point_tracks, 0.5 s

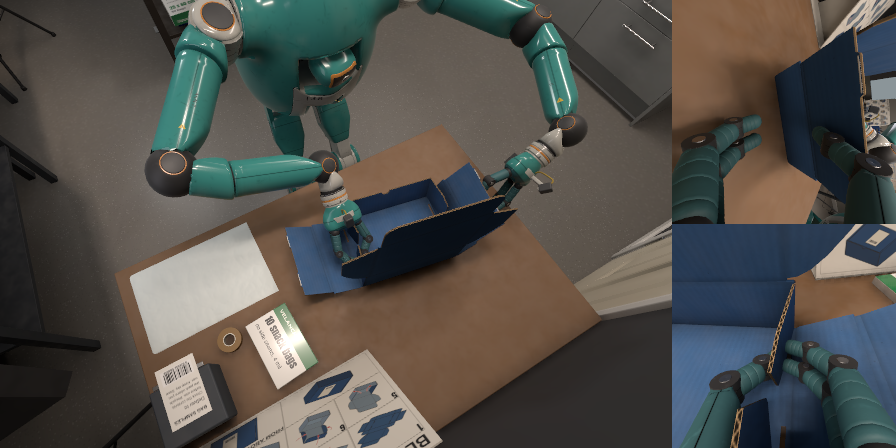R 53 84 820, 35 90 26, -90 40 -17, 0, tips 0 -9 146, 12 8 146, -12 4 145. L 351 -50 830, -68 67 32, -63 -31 -71, 56, tips 0 40 146, 12 -32 146, -12 -33 147. Base. Camera 808, 1 -40 -92
0: (339.6, 212.7, 0.789)
1: (360.9, 256.7, 0.822)
2: (353.5, 260.2, 0.818)
3: (0.000, -0.009, 0.146)
4: (0.012, 0.008, 0.146)
5: (-0.012, 0.004, 0.145)
10: (522.6, 166.7, 0.792)
11: (475.0, 196.7, 0.803)
12: (485.5, 207.6, 0.857)
13: (0.000, 0.040, 0.146)
14: (0.012, -0.032, 0.146)
15: (-0.012, -0.033, 0.147)
base: (0.000, 0.000, 0.000)

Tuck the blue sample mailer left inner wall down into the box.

0: (339.8, 214.1, 0.797)
1: (360.5, 257.7, 0.830)
2: (353.1, 261.1, 0.827)
3: (0.000, 0.006, 0.139)
4: (0.012, -0.002, 0.142)
5: (-0.012, -0.005, 0.141)
10: (535.3, 157.6, 0.809)
11: (488.7, 188.8, 0.829)
12: (497.1, 196.3, 0.881)
13: (0.000, 0.035, 0.145)
14: (0.012, -0.033, 0.147)
